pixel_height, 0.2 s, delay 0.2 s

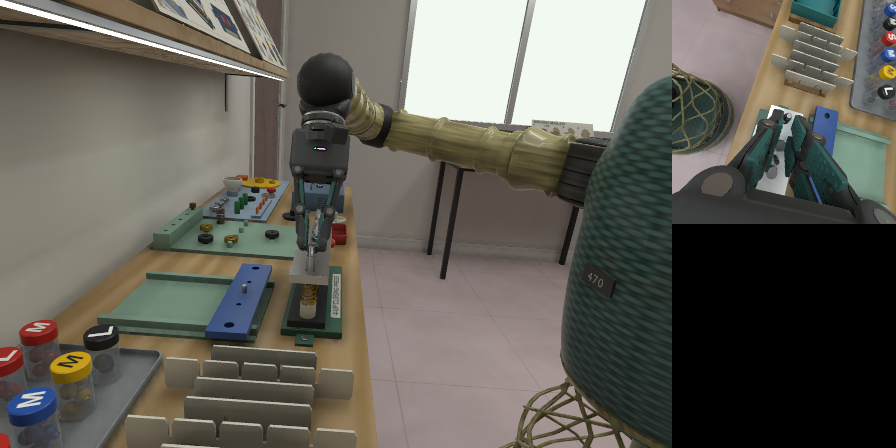R -18 186 526, -1 88 -48, -100 -1 1, 14. Base. Camera 315, 2 30 95, 100 -7 0

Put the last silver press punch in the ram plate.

R311242119500500500493 B500500500
